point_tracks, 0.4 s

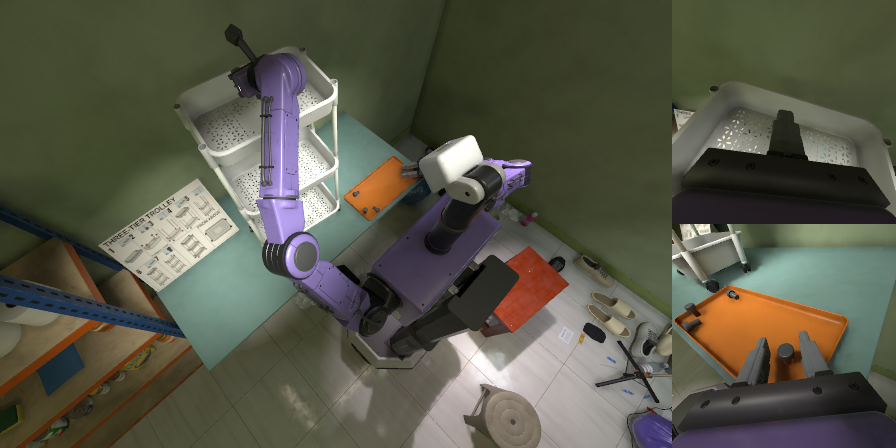R 335 -258 1467, -90 9 43, 12 -89 43, 42. L -230 -352 709, -61 -37 70, 72 -63 29, 0. Base. Camera 1259, -2 -44 -90
0: (429.1, 166.0, 1.415)
1: (403.5, 175.4, 1.454)
2: (403.8, 165.0, 1.480)
10: (259.8, 75.5, 0.625)
11: (241.1, 72.0, 0.712)
12: (234.2, 76.1, 0.706)
base: (0.000, 0.000, 0.000)

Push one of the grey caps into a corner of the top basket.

0: (429.2, 165.7, 1.414)
1: (403.7, 171.5, 1.461)
2: (403.8, 168.2, 1.470)
10: (259.7, 75.6, 0.625)
11: (241.0, 72.0, 0.712)
12: (234.1, 76.1, 0.706)
